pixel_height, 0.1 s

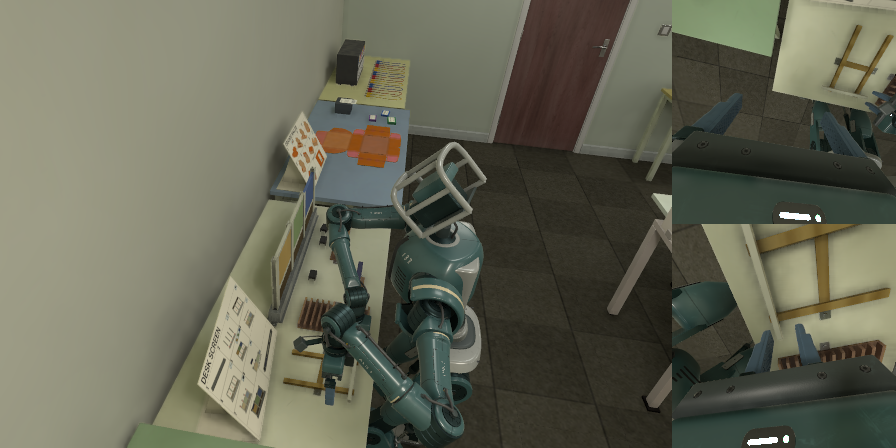R 112 1232 1044, 0 100 0, -99 0 16, 32. L 45 990 724, 0 100 0, 16 0 99, 110. Base. Camera 1342, 3 58 81, 100 -5 0

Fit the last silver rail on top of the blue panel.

R353357074499500500500 L333378353 B500500500
